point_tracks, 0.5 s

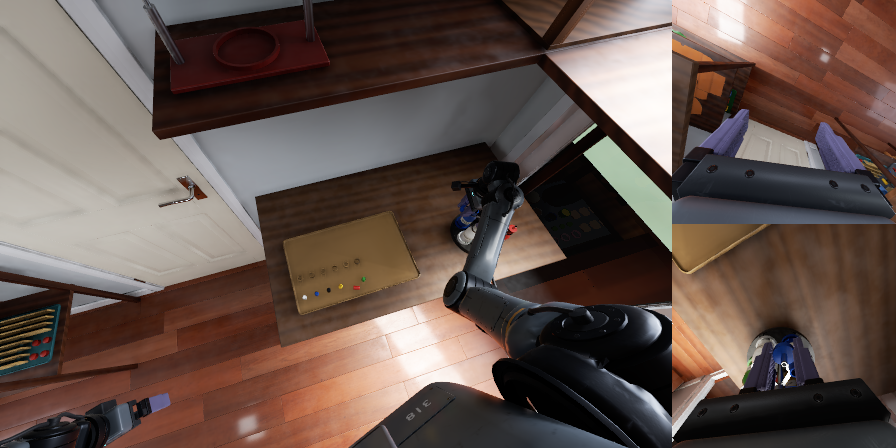R 457 -53 869, -1 41 91, -5 -91 41, 27. L -447 438 559, 0 41 91, -85 47 -21, 94. Base. Head -31 66. Camera 942, 0 -41 -91
0: (481.9, 190.2, 0.759)
1: (464.9, 214.1, 0.859)
2: (461.4, 202.4, 0.878)
10: (92.8, 433.6, 0.450)
11: (114.1, 430.3, 0.547)
12: (165.1, 398.4, 0.571)
base: (0.000, 0.000, 0.000)
head: (-0.548, 1.144)

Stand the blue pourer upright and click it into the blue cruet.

0: (499.3, 188.1, 0.770)
1: (479.4, 208.7, 0.875)
2: (478.2, 203.7, 0.884)
10: (92.8, 433.4, 0.450)
11: (114.1, 430.3, 0.547)
12: (165.1, 398.3, 0.571)
head: (-0.546, 1.144)
